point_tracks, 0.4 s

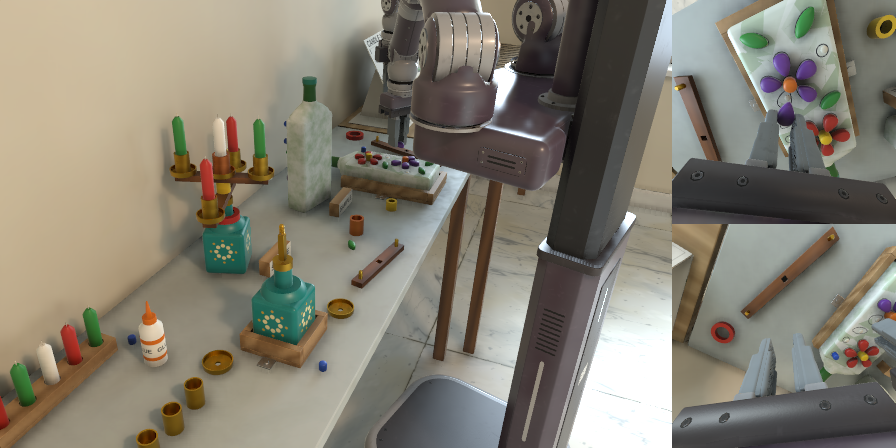R 147 -361 1611, -3 87 49, 34 47 -82, 22. L 154 -211 1507, -2 87 49, -82 27 -51, 17. Base. Camera 659, 2 -87 -49
0: (393.0, 43.1, 1.553)
1: (386.4, 86.4, 1.629)
2: (392.8, 90.9, 1.594)
10: (399.9, 92.6, 1.448)
11: (390.7, 140.7, 1.498)
12: (402.1, 137.7, 1.517)
base: (0.000, 0.000, 0.000)

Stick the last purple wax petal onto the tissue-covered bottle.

0: (392.9, 43.2, 1.553)
1: (386.4, 86.4, 1.628)
2: (392.8, 90.9, 1.594)
10: (399.4, 104.2, 1.463)
11: (391.2, 151.2, 1.514)
12: (400.7, 148.7, 1.530)
